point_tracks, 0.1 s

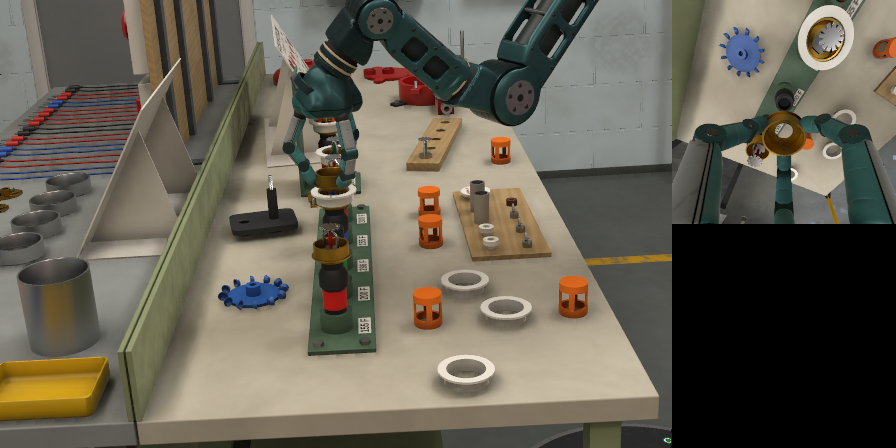R -5 -74 1503, 6 93 35, 100 -5 -5, 43, tips 0 -30 152, 26 15 152, -25 15 152. Base. Camera 668, -7 -93 -35
0: (326.0, 92.4, 1.461)
1: (309.7, 173.8, 1.504)
2: (353.0, 171.6, 1.501)
3: (0.000, -0.030, 0.152)
4: (0.026, 0.015, 0.152)
5: (-0.025, 0.015, 0.152)
base: (0.000, 0.000, 0.000)

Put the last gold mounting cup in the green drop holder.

0: (325.8, 99.5, 1.468)
1: (314.6, 180.2, 1.511)
2: (347.6, 178.5, 1.508)
3: (0.000, -0.015, 0.146)
4: (0.006, 0.004, 0.143)
5: (-0.006, 0.004, 0.143)
